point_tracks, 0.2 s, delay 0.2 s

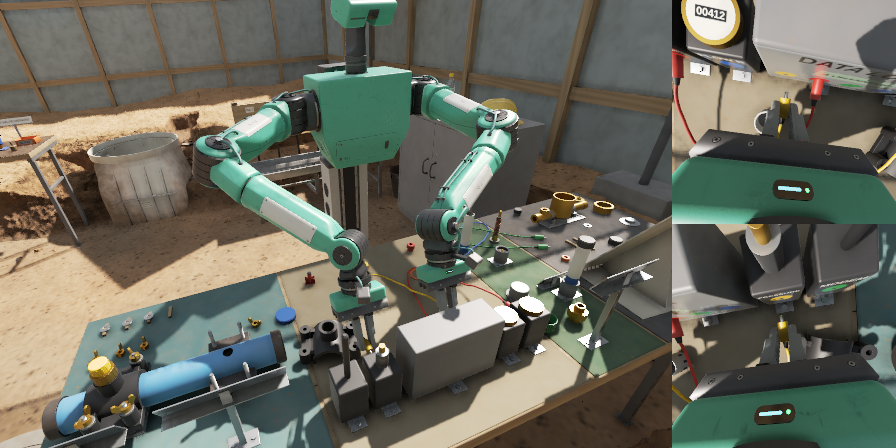R 65 253 713, 19 97 18, -94 23 -26, 13. L 260 204 767, 18 97 18, -94 22 -26, 14. Base. Camera 642, -6 -86 -51
0: (355.6, 288.8, 0.692)
1: (372.4, 338.5, 0.717)
2: (358.3, 343.4, 0.708)
10: (441.1, 262.1, 0.745)
11: (441.3, 313.4, 0.763)
12: (453.7, 309.2, 0.771)
base: (0.000, 0.000, 0.000)

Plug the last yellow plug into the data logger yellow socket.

0: (356.2, 289.2, 0.691)
1: (370.3, 339.9, 0.715)
2: (361.8, 342.9, 0.709)
10: (441.1, 263.0, 0.745)
11: (443.7, 313.4, 0.764)
12: (451.1, 310.9, 0.770)
